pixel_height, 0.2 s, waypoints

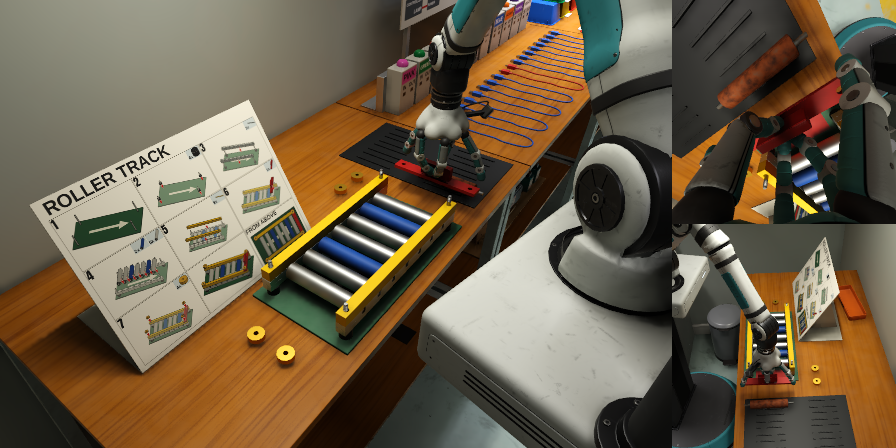R 212 577 907, 0 100 0, -61 0 -79, 10, tips 0 -14 147, 89 -29 145, 7 10 146, -7 10 146, -92 -30 144. Base. Camera 662, -1 63 78, 100 1 0

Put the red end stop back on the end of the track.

R437156114500500500490t500521487i500500500m493484489r508482488l500500500 B500500500
